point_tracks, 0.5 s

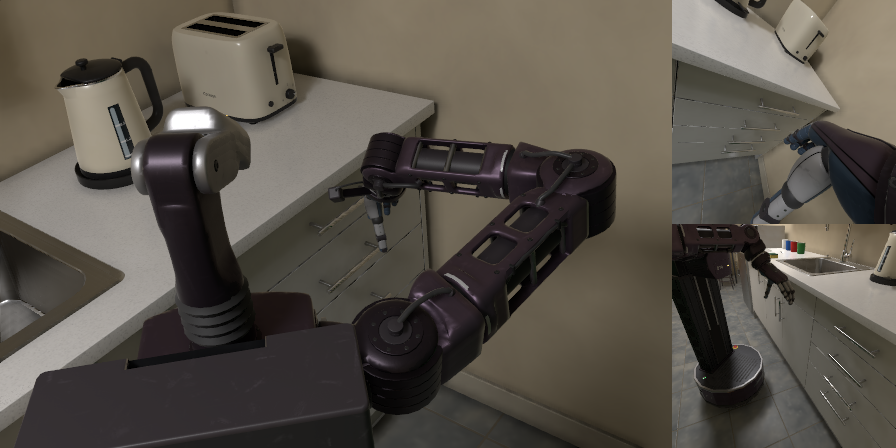R 69 8 1196, 12 83 54, -11 -53 84, 81, tips 13 -10 103, 18 89 104, 3 90 105, -11 90 102, -24 88 86. Camera 1597, -12 -83 -54
0: (370.6, 163.6, 1.131)
1: (382.2, 245.5, 1.154)
2: (372.5, 212.1, 1.238)
3: (0.013, -0.010, 0.103)
4: (0.018, 0.089, 0.104)
5: (0.003, 0.090, 0.105)
6: (-0.011, 0.090, 0.102)
7: (-0.024, 0.088, 0.086)

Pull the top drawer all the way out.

0: (373.7, 190.6, 1.157)
1: (385.0, 270.1, 1.180)
2: (375.4, 235.8, 1.265)
